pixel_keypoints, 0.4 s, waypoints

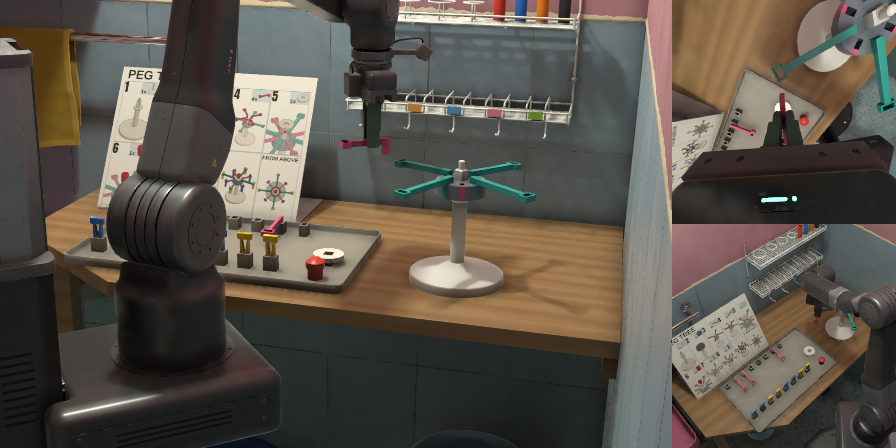R 60 -142 1682, 0 95 32, 30 31 -90, 6. Base. Camera 609, 1 -95 -31

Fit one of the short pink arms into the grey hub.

R584265459582373459582377461 B500500500
